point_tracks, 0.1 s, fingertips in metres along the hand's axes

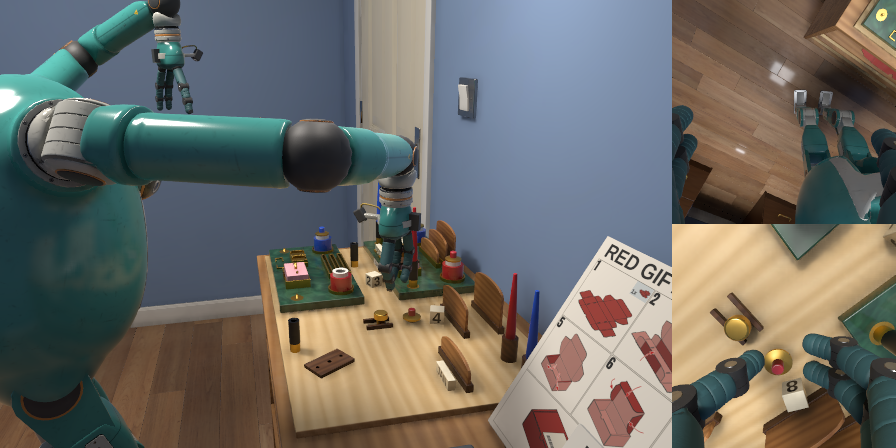R 111 102 1033, 2 95 32, 44 -29 85, 28, tips 0 -23 145, 12 22 146, -12 22 147. L -389 -287 1328, 3 95 30, 62 22 -75, 126, tips 0 75 145, 12 -74 147, -12 -74 147. Base. Camera 507, -3 -95 -31
0: (394.7, 216.6, 0.995)
1: (389.3, 281.9, 1.013)
2: (398.0, 272.3, 1.054)
3 thumb: (0.000, -0.023, 0.145)
4 index: (0.012, 0.022, 0.146)
5 middle: (-0.012, 0.022, 0.147)
10: (169.0, 53.1, 1.292)
11: (187.6, 106.4, 1.273)
12: (163.2, 103.2, 1.383)
13 thumb: (0.000, 0.075, 0.145)
14 index: (0.012, -0.074, 0.147)
15 middle: (-0.012, -0.074, 0.147)
base: (0.000, 0.000, 0.000)

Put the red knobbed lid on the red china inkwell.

0: (409.0, 228.9, 0.979)
1: (404.5, 295.4, 0.995)
2: (410.4, 285.0, 1.038)
4 index: (0.012, 0.023, 0.146)
5 middle: (-0.012, 0.023, 0.146)
10: (169.1, 53.1, 1.292)
11: (187.6, 106.5, 1.273)
12: (163.3, 103.2, 1.383)
